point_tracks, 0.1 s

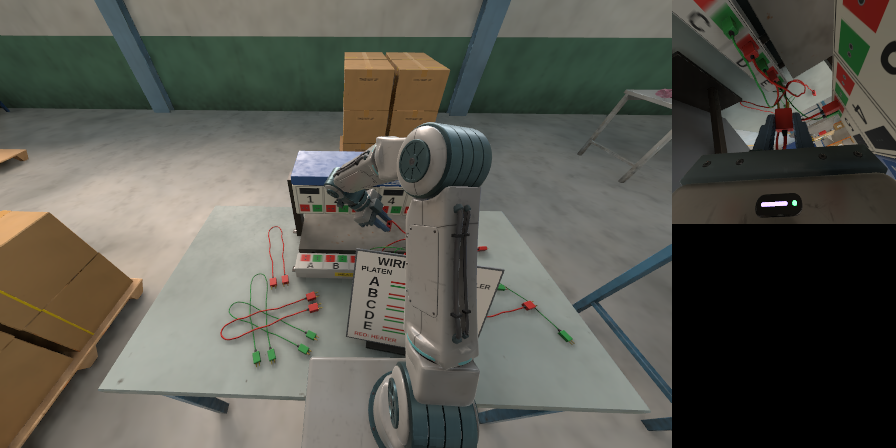R 168 1 743, 71 53 47, 34 -84 43, 24. Base. Camera 765, 0 -71 -70
0: (361.9, 202.7, 0.688)
1: (383.9, 228.9, 0.734)
2: (387.2, 217.8, 0.753)
base: (0.000, 0.000, 0.000)

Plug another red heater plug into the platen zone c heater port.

0: (347.1, 208.6, 0.698)
1: (369.8, 231.3, 0.752)
2: (370.5, 226.5, 0.764)
